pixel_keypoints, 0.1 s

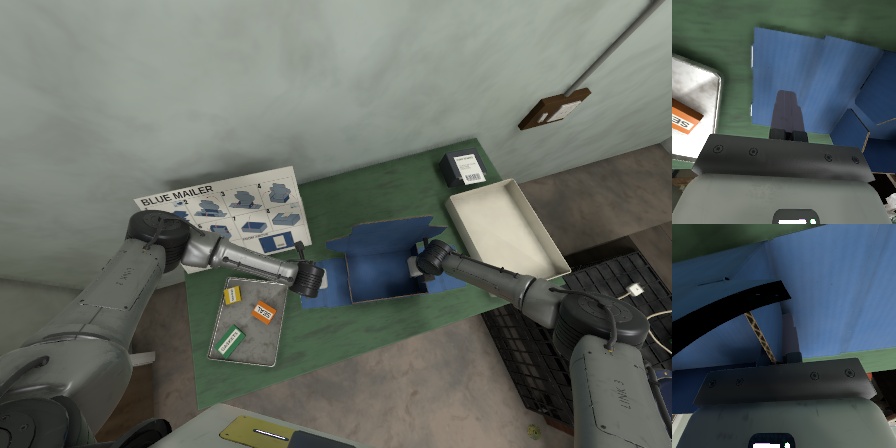R 266 152 867, -1 36 93, 99 -12 5, 2. L -74 176 819, -2 22 97, 99 -13 5, 0. Base. Head 13 69. Camera 882, 0 -36 -93

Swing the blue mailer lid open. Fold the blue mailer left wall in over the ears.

R594556502579568502583567502 L459582519467588513461590512 B500500500
